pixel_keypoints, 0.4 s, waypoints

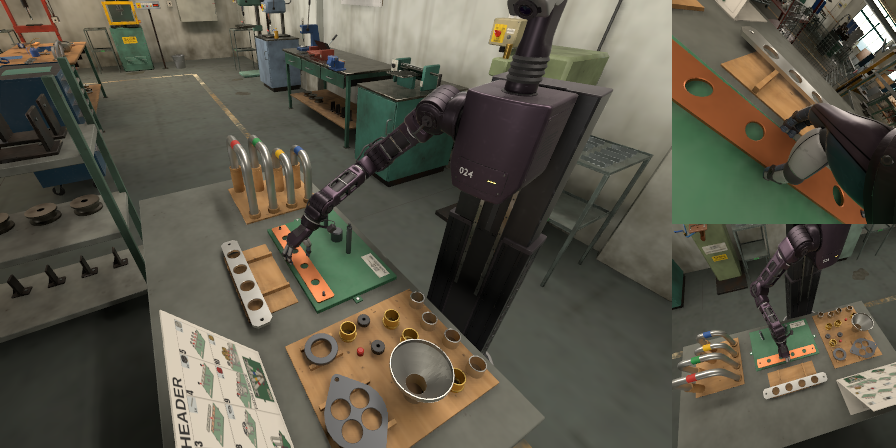R -123 112 1052, 0 81 59, -87 29 -40, 50, tips 12 9 105, 20 71 105, 5 71 105, -8 36 47, -18 35 42. Base. Camera 741, 1 -80 -60

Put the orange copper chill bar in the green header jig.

R460506501474542503452555498t500491499i500509500m500508500r500500500l500500500 B500500500
